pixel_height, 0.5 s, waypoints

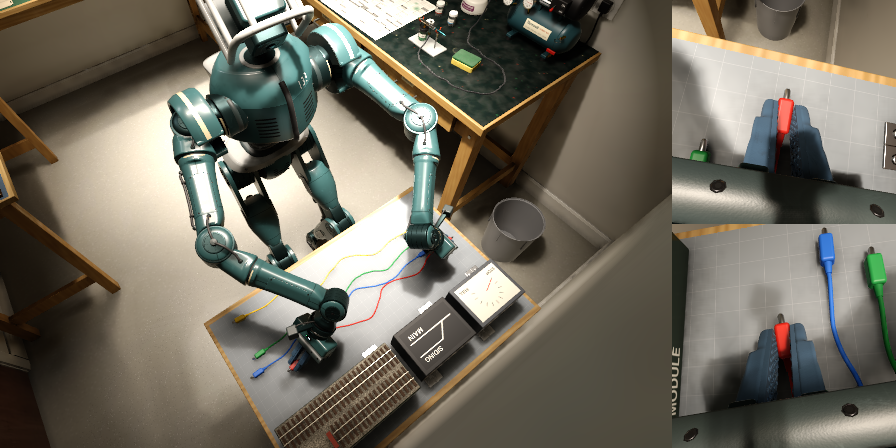R -127 1029 216, -49 74 -46, -68 0 73, 12. L 297 1028 559, 53 77 37, 58 -1 -81, 12. Base. Camera 1057, -2 86 52, 100 3 0

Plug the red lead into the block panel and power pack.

R319345052500463500488 L450238053500540500489 B500500500
